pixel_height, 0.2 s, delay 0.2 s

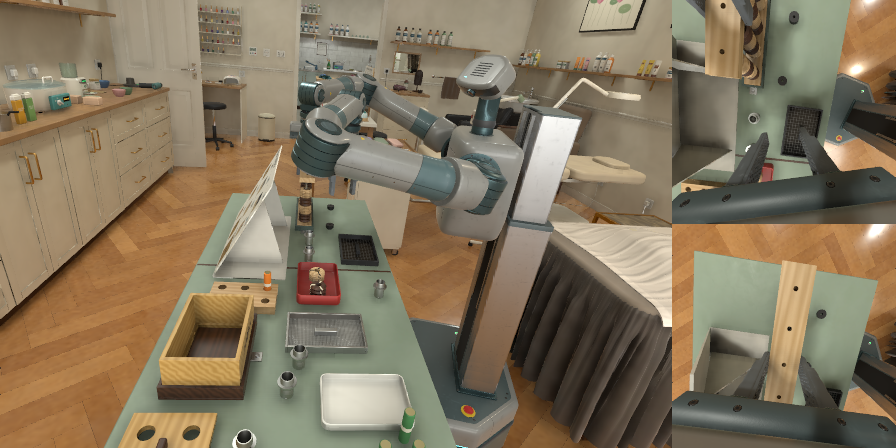R -66 398 1286, 0 100 0, 100 0 7, 50. L 53 394 1107, 0 100 0, 95 0 32, 56. Base. Camera 580, 4 42 91, 100 -9 0

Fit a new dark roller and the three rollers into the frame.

R306172175500500500490 L341189186500500500500 B500500500
